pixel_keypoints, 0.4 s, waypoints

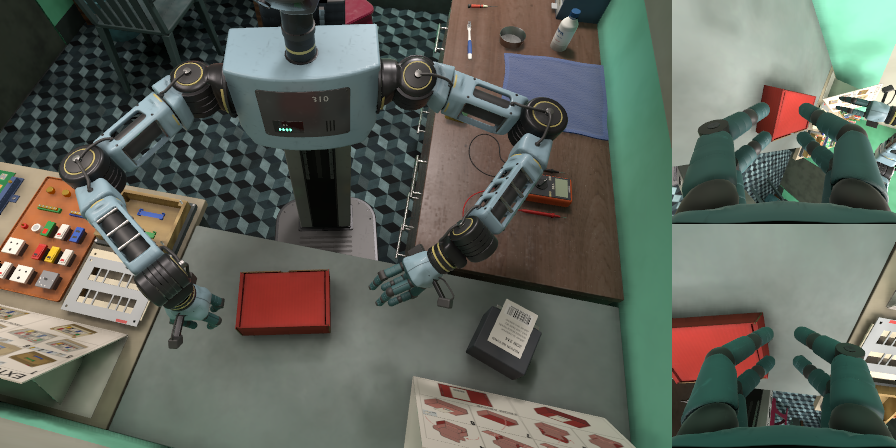R -284 197 896, 3 47 88, -100 -2 4, 21, tips 19 -18 131, 19 18 131, -19 18 131, -19 -18 131. L 103 147 891, -71 54 45, -62 -16 -77, 30, tips 18 23 131, 19 -23 131, -19 -23 131, -19 23 131. Base. Camera 1834, -3 -47 -88

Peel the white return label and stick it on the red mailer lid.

R347600501377628500356627500t500500500i500500500m500501500r500500500 L592551501541593503551594497t500500500i500500500m500501500r500500500 B457488534
